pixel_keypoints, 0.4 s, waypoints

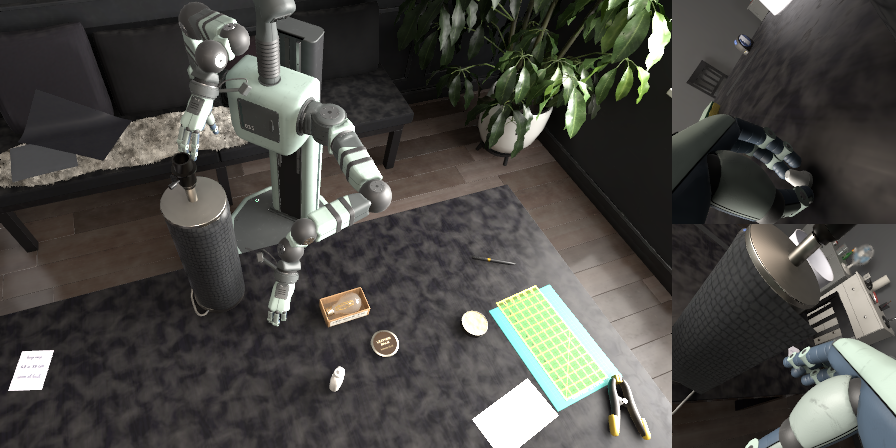R -318 -193 1106, -7 58 81, -42 72 -55, 81, tips 13 -10 103, 18 89 104, 3 90 105, -11 90 102. L -165 254 1270, -10 69 71, 16 -70 70, 16, tips 13 -25 104, 20 -54 105, 5 -54 105, -9 -34 56. Camera 1200, 7 -59 -81

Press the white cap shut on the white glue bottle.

R359320500380360500356399501 L440597499440629495438640502t500495500i500507500m500506500r500500500
